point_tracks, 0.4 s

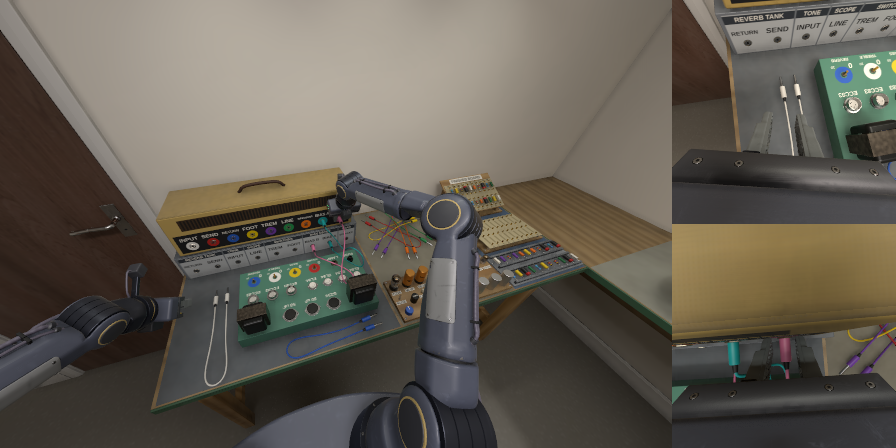R 14 -25 870, -13 40 91, 96 -19 22, 28. L -415 212 598, -3 21 98, 100 -3 4, 28. Base. Head -16 41. Camera 725, 0 -75 -66
0: (343.8, 201.5, 0.761)
1: (332.8, 217.7, 0.865)
2: (344.5, 215.4, 0.876)
10: (143.0, 310.2, 0.481)
11: (188.6, 301.9, 0.599)
12: (170.3, 302.7, 0.597)
base: (0.000, 0.000, 0.000)
head: (-0.283, 0.715)

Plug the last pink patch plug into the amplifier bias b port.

0: (348.0, 198.7, 0.723)
1: (335.6, 215.9, 0.827)
2: (347.8, 213.5, 0.838)
10: (164.1, 302.1, 0.522)
11: (201.3, 297.0, 0.640)
12: (183.8, 298.7, 0.636)
head: (-0.280, 0.715)
